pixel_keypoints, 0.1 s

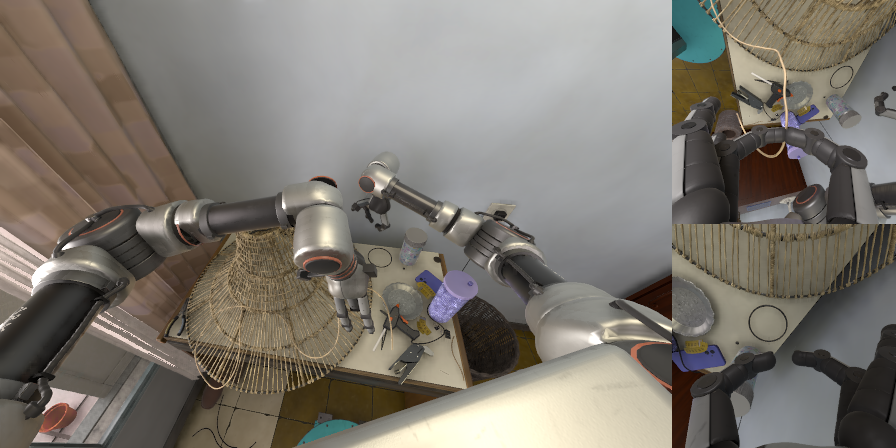R 138 3 814, 0 71 71, -51 -60 61, 16, tips 0 -18 129, 23 102 130, 0 16 131, -23 102 130. L 55 144 495, 32 52 80, 10 -85 51, 0, tips 0 9 129, 23 -77 145, 0 -3 131, -23 -78 145. Base. Head -14 45. Camera 740, 0 -71 -71

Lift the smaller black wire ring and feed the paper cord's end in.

R541461503540504502534495502t500499501i500500500m500500500r500500500 L508566504524586507523604500t500494496i500500500m500510493r500500500 B500500500 E500500
